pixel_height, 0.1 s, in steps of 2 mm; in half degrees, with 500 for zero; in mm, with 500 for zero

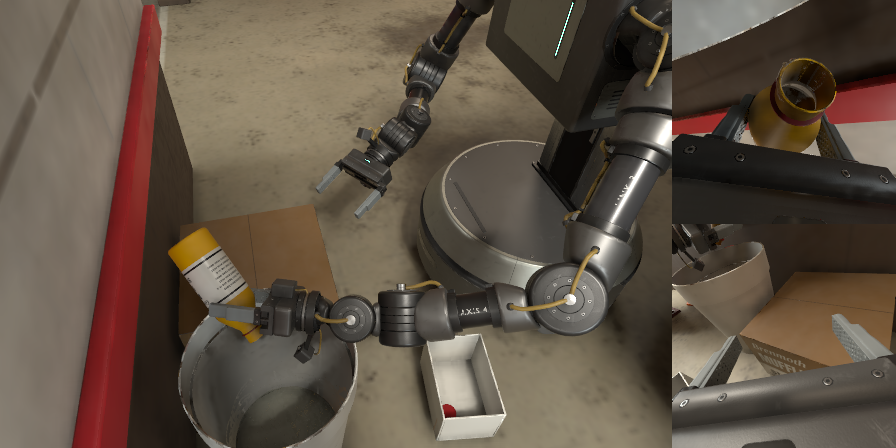R -6 736 782, -66 31 -69, -72 0 69, 110. L -192 642 444, -99 -1 16, -12 -58 -81, 70. Camera 1093, -1 72 69, 100 2 0

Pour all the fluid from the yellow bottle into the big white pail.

R339199178500500500500 L225299223486500494491
